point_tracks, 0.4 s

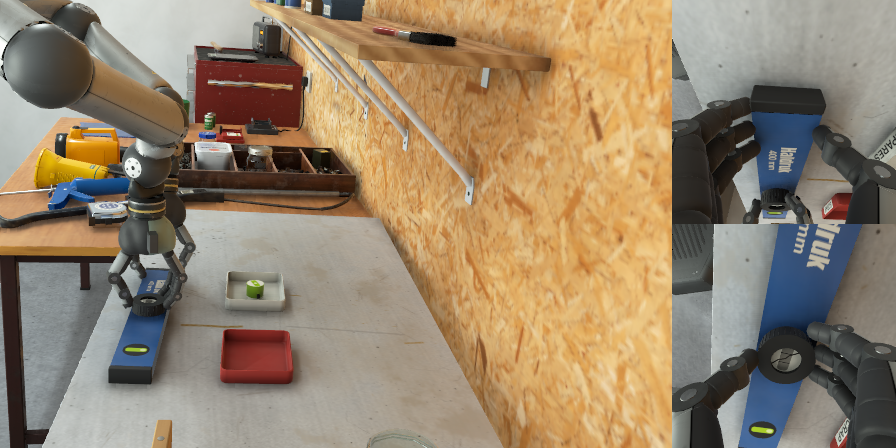R -322 124 1275, -8 95 31, 91 -6 41, 49, tips 0 -32 144, 23 29 146, 0 35 147, -23 30 146. L -339 87 1440, -3 100 1, 99 3 12, 52, tips 0 36 145, 23 -35 146, 0 -34 146, -23 -29 147. Base. Camera 1320, 8 -95 -30
0: (146.1, 229.2, 1.238)
1: (125.6, 297.7, 1.261)
2: (166.5, 293.7, 1.289)
3: (0.000, -0.032, 0.144)
4: (0.023, 0.029, 0.146)
5: (0.000, 0.035, 0.147)
6: (-0.023, 0.030, 0.146)
10: (160.8, 205.8, 1.438)
11: (177.9, 268.6, 1.444)
12: (139.7, 267.7, 1.435)
13: (0.000, 0.036, 0.145)
14: (0.023, -0.035, 0.146)
15: (0.000, -0.034, 0.146)
16: (-0.023, -0.029, 0.147)
base: (0.000, 0.000, 0.000)

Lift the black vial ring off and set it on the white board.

0: (146.4, 229.5, 1.237)
1: (137.6, 301.7, 1.250)
2: (155.5, 290.5, 1.298)
3: (0.000, -0.020, 0.142)
4: (0.023, 0.025, 0.146)
5: (0.000, 0.023, 0.145)
6: (-0.023, 0.024, 0.145)
10: (161.3, 207.3, 1.439)
11: (174.0, 270.1, 1.445)
12: (143.8, 269.1, 1.438)
13: (0.000, 0.023, 0.143)
14: (0.023, -0.023, 0.144)
15: (0.000, -0.023, 0.144)
16: (-0.023, -0.027, 0.147)
